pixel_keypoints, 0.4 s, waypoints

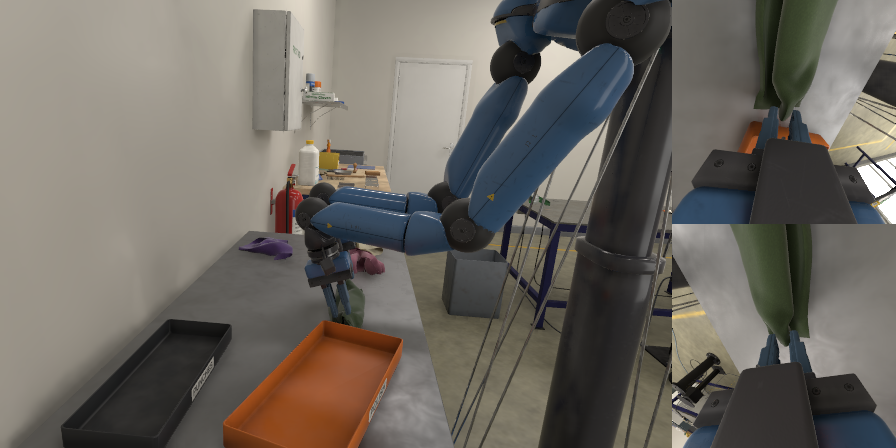R 28 138 1157, 27 94 20, -96 25 14, 19. L 11 190 949, 27 94 21, 96 -25 -14, 19. Base. Camera 469, 5 -97 -24

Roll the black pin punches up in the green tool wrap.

R507502494524564495495566497 L501537493523613494488616497 B500500500
